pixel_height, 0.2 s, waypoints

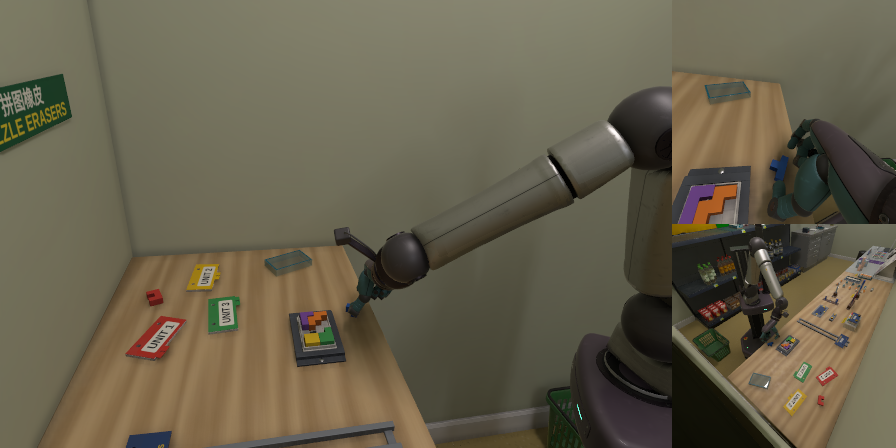R 55 481 708, -38 91 14, 25 -5 97, 31, tips 15 15 107, 16 78 107, 6 44 74, -10 40 66, -21 39 60. Base. Camera 512, 2 41 91, 100 -4 0

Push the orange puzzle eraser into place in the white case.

R340303046493477497501t500500500i500500500m500500499r500500500l500500500 B501500500
